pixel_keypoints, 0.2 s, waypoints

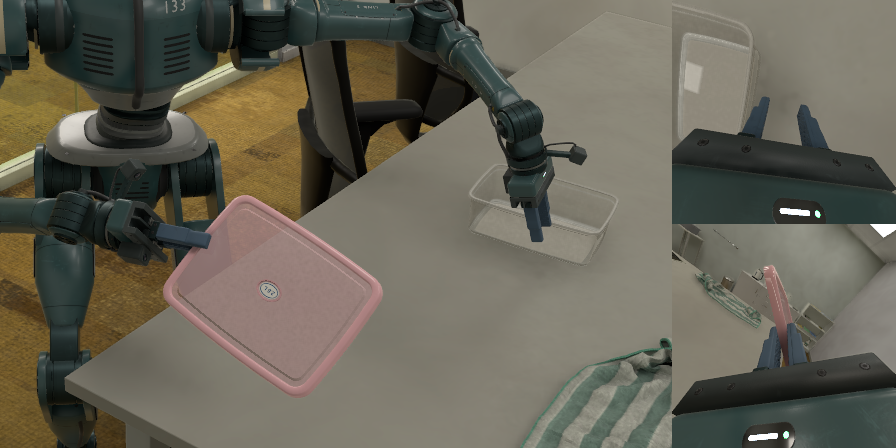R -180 26 1410, 93 16 -32, -24 -39 -89, 11. L 360 6 1823, 26 85 46, -42 53 -73, 40. Camera 959, 9 -87 -49

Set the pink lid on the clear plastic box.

R292504500371531498364520501 L686394508691496507702468509
